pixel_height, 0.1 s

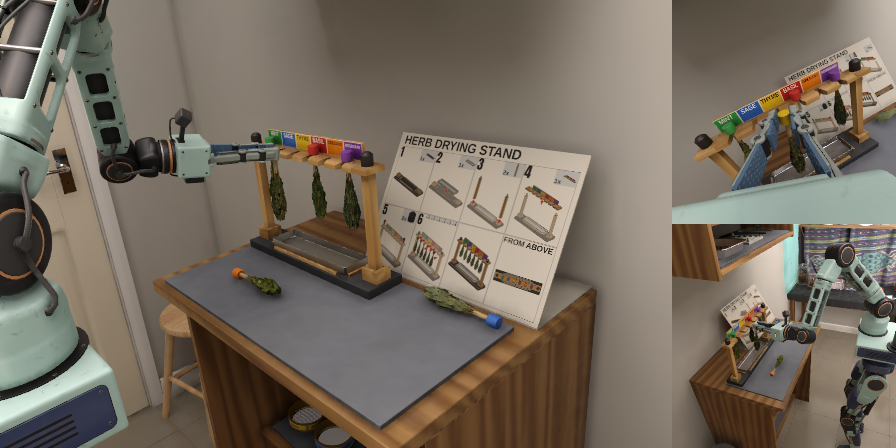R -165 250 1079, 89 15 42, 41 10 -91, 20. Base. Camera 529, -4 36 93, 100 10 0

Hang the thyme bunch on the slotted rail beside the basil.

R270148281493490495498
